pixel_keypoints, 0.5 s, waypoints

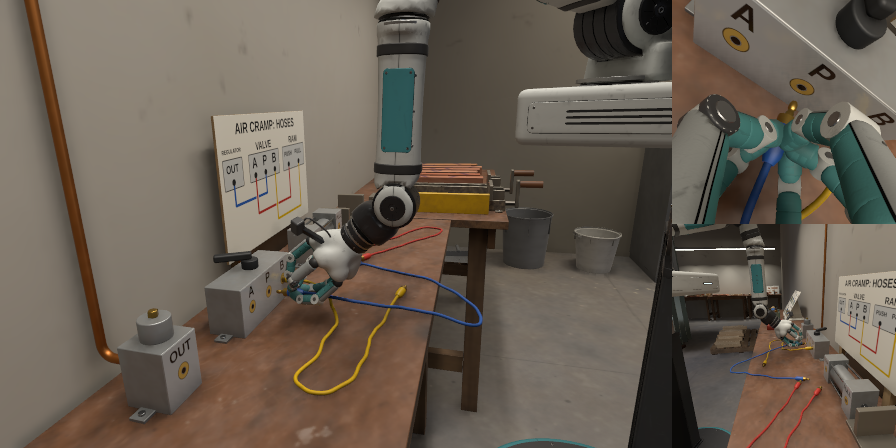R -76 119 796, -70 60 39, 48 -1 88, 6, tips 0 -10 139, 6 -2 137, 5 7 138, -4 13 141, -11 -11 141. Base. Camera 380, -4 -96 -27

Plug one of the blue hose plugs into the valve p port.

R502538502452595499462591505t500515489i478508481m485479478r515472473l527520473 B500500500
